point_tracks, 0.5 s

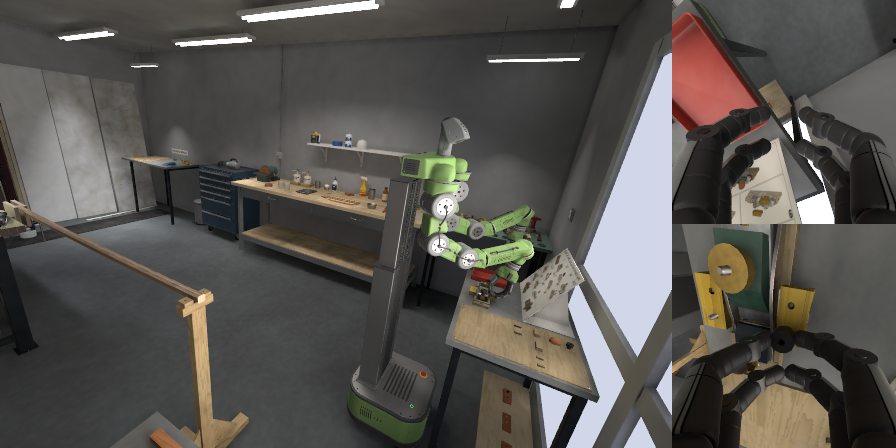R 773 340 1445, -36 88 30, 87 44 -23, 18, tips 18 -18 148, 18 16 145, -18 8 144, -18 -7 143. L 1026 178 1727, -9 95 32, 88 -7 46, 26, tips 18 21 146, 18 -21 147, -18 -21 147, -18 21 147. Base. Camera 766, 8 -94 -32
0: (506.9, 272.2, 1.408)
1: (489.8, 290.8, 1.449)
2: (497.5, 294.6, 1.440)
3: (0.018, -0.018, 0.148)
4: (0.018, 0.016, 0.145)
5: (-0.018, 0.008, 0.144)
6: (-0.018, -0.007, 0.143)
10: (516.8, 234.4, 1.689)
11: (513.4, 253.1, 1.737)
12: (508.7, 254.1, 1.716)
13: (0.018, 0.021, 0.146)
14: (0.018, -0.021, 0.147)
15: (-0.018, -0.021, 0.147)
16: (-0.018, 0.021, 0.147)
base: (0.000, 0.000, 0.000)

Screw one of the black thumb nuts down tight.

0: (507.1, 272.5, 1.408)
1: (490.8, 291.3, 1.449)
2: (495.6, 294.0, 1.441)
3: (0.018, -0.015, 0.147)
4: (0.018, 0.015, 0.146)
5: (-0.018, 0.007, 0.143)
